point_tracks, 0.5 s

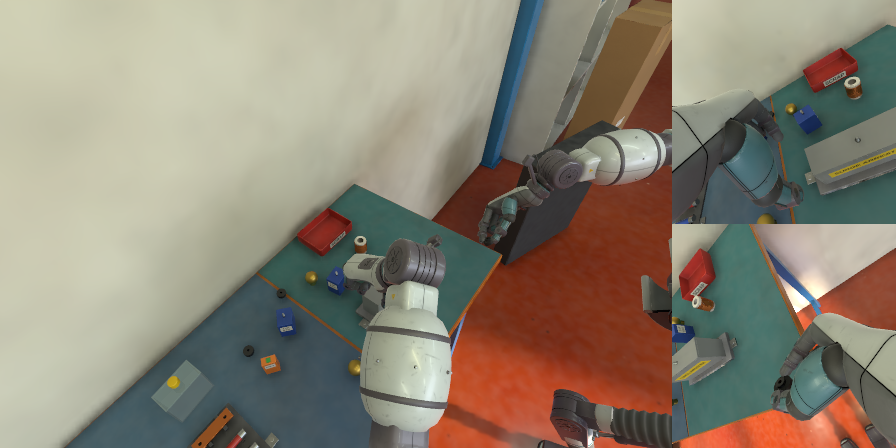R 435 37 1053, -47 86 -20, -32 4 95, 13, tips 22 35 153, 23 80 155, 9 56 79. L 76 164 882, 9 67 74, 82 37 -44, 48, tips 22 -11 153, 22 -104 155, 8 -54 93. Base. Camera 923, -10 -66 -74
0: (505.1, 200.2, 1.076)
1: (493.0, 236.1, 1.037)
2: (484.8, 236.2, 1.068)
3: (0.022, 0.035, 0.153)
4: (0.023, 0.080, 0.155)
5: (0.009, 0.056, 0.079)
10: (365.2, 262.4, 0.793)
11: (379.4, 298.8, 0.867)
12: (354.8, 285.9, 0.897)
13: (0.022, -0.011, 0.153)
14: (0.022, -0.104, 0.155)
15: (0.008, -0.054, 0.093)
base: (0.000, 0.000, 0.000)

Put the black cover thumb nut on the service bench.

0: (493.4, 202.1, 1.072)
1: (475.5, 236.8, 1.044)
2: (475.5, 239.1, 1.061)
3: (0.024, 0.047, 0.150)
4: (0.025, 0.068, 0.152)
5: (0.009, 0.056, 0.078)
10: (365.2, 262.5, 0.794)
11: (379.5, 298.9, 0.867)
12: (354.8, 285.9, 0.897)
13: (0.021, -0.010, 0.153)
15: (0.008, -0.054, 0.094)
